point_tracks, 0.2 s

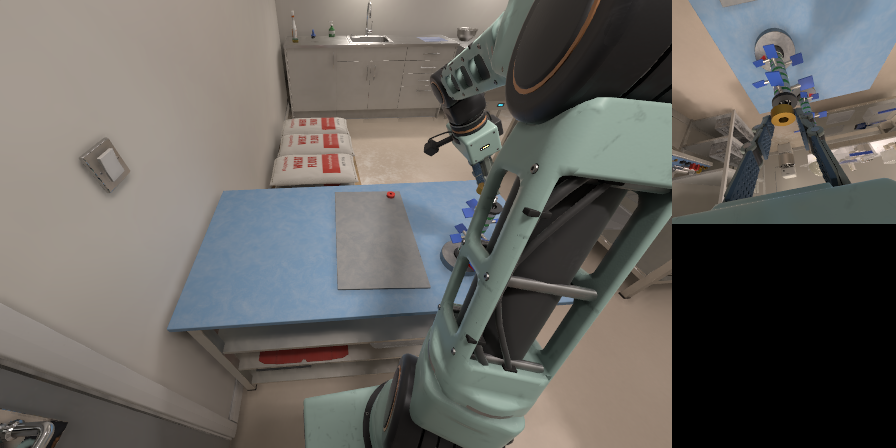R 369 -99 610, 57 54 62, -11 -70 71, 37. Base. Camera 680, 0 -71 -71
0: (474.9, 146.6, 0.536)
1: (492.2, 189.6, 0.590)
2: (479.6, 176.0, 0.630)
base: (0.000, 0.000, 0.000)

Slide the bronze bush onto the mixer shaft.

0: (489.7, 144.8, 0.537)
1: (504.7, 186.2, 0.595)
2: (493.4, 174.9, 0.628)
